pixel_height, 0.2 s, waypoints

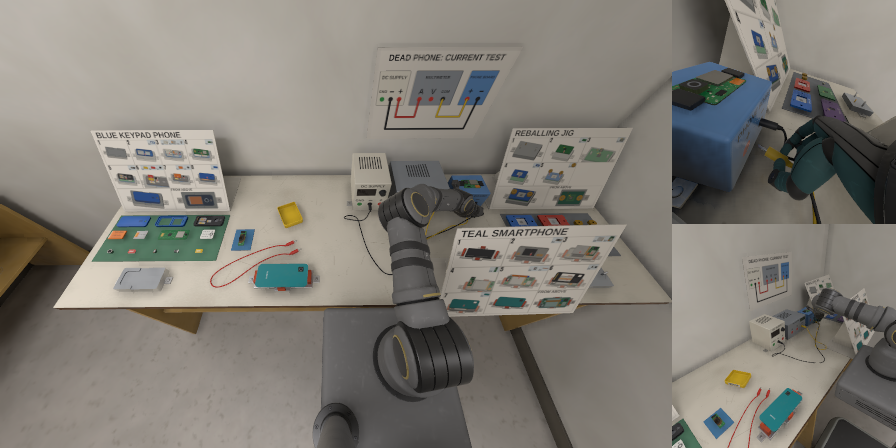R 495 705 543, 7 88 46, 98 3 -20, 1, tips 15 29 91, 15 49 93, 6 38 53. Base. Camera 737, 0 82 57, 100 0 0

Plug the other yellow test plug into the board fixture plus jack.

R464212033492489503499t500507496i501493496m500500500 B500500500
